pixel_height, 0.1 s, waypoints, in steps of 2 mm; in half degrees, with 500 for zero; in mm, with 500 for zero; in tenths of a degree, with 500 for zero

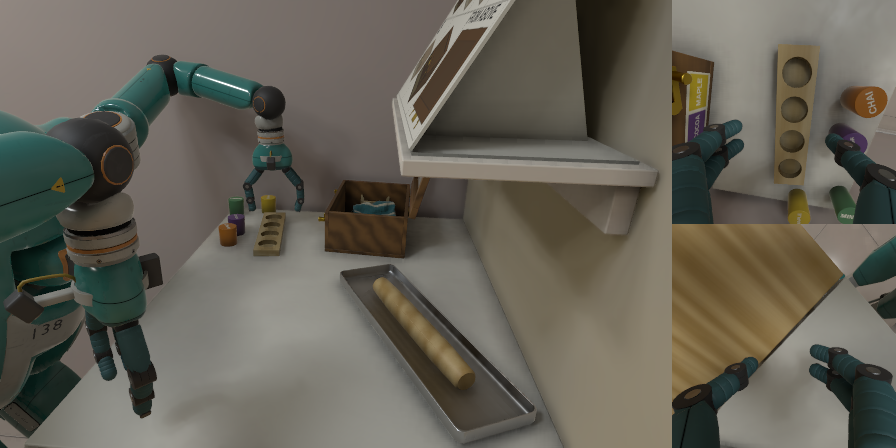R -209 335 389, 1 100 0, -64 0 77, 56, tips 0 -37 145, 12 36 147, -12 35 146. L -137 366 1037, 3 100 -1, -100 3 -4, 90, tips 0 54 145, 12 -53 146, -12 -52 147. Base. Camera 1269, 1 37 93, 100 -2 0

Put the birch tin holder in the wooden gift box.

R130380467500500500501t500500500i500501500m500501500 L269207448500500501501t500500500i500500500m500500500 B500500500
